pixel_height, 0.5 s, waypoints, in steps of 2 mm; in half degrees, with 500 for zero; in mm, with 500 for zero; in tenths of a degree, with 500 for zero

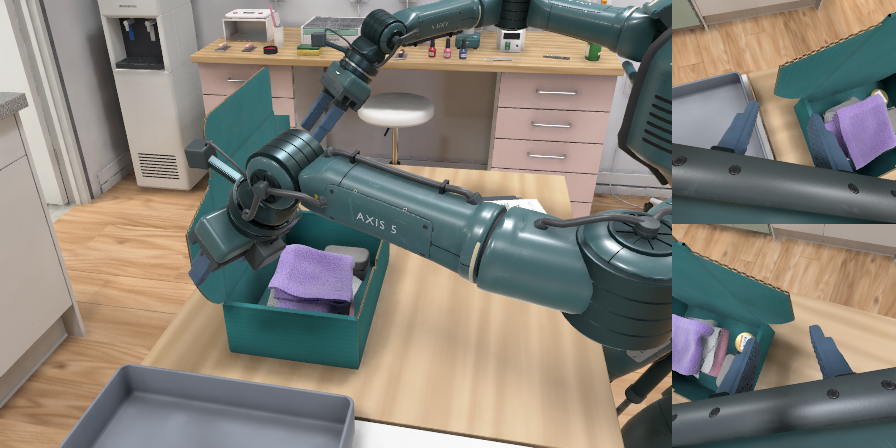R -54 393 1031, -62 76 -19, -29 0 96, 55. L -151 397 606, -47 77 43, 68 0 74, 54. Base. Camera 1411, -2 50 87, 100 3 0

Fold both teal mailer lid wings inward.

R289138504500500500500 L204252502500500500500 B500500500
